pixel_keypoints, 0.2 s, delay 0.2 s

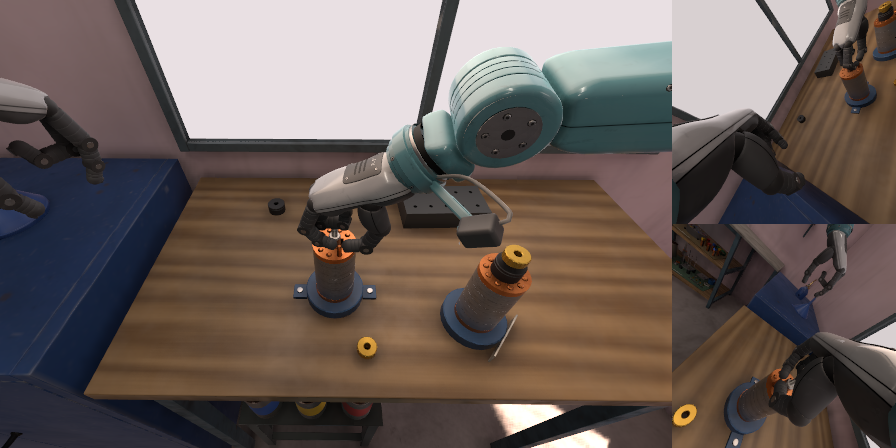R 2 29 366, -9 67 74, -97 -22 9, 1, tips 18 34 107, 20 54 108, 7 45 63. L -283 -37 302, 0 69 72, -52 62 -59, 28, tips 16 -17 124, 16 -76 125, 6 -44 73. Base. Head 1 46. Camera 1269, 0 -69 -72

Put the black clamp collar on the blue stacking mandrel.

R555385381542524408521514415t500499500i499507499m500499506 L215285686264461639306426633t500502500i499497500m500500502 B500500500
